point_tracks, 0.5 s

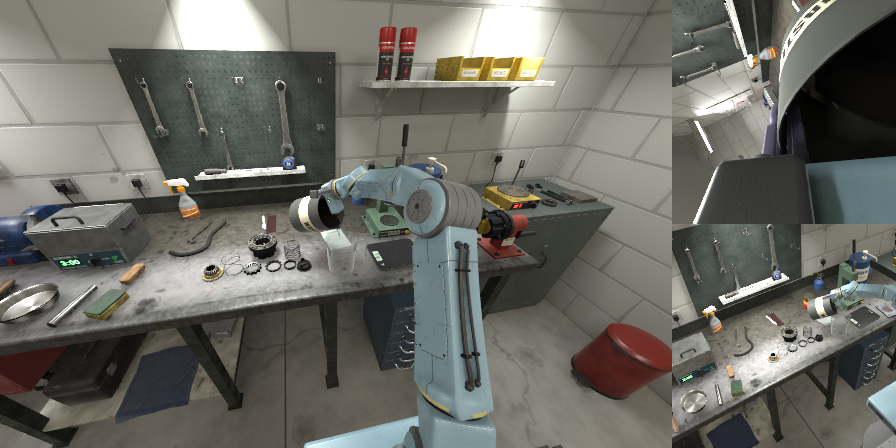R -72 -104 807, -74 10 66, 37 89 28, 3. Base. Camera 651, 0 -83 -55
0: (340.2, 187.3, 0.727)
1: (313.8, 191.1, 0.804)
2: (316.3, 197.0, 0.810)
base: (0.000, 0.000, 0.000)

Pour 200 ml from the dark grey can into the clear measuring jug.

0: (342.3, 188.5, 0.723)
1: (315.2, 191.0, 0.798)
2: (317.2, 196.2, 0.805)
